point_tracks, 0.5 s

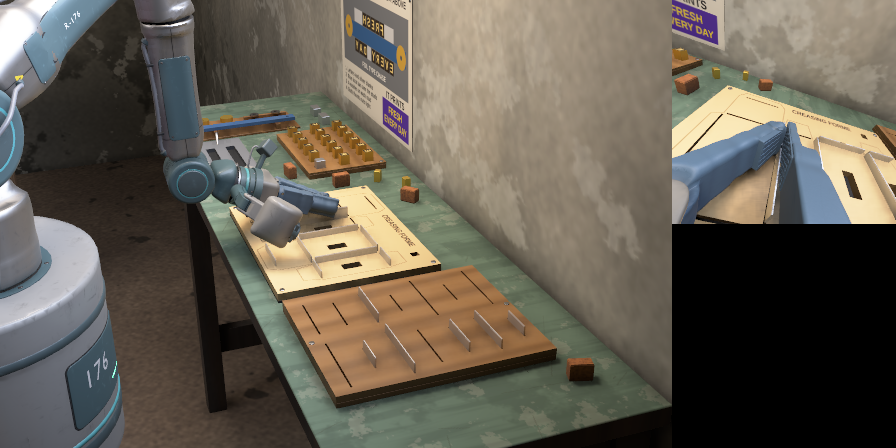R -12 -31 1559, 90 19 40, 31 36 -88, 1. Base. Camera 651, -3 -91 -42
0: (262.5, 190.4, 1.511)
1: (326.3, 203.0, 1.568)
2: (329.9, 207.1, 1.550)
base: (0.000, 0.000, 0.000)

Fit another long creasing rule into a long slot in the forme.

0: (261.7, 196.5, 1.515)
1: (326.2, 206.7, 1.570)
2: (329.7, 210.7, 1.552)
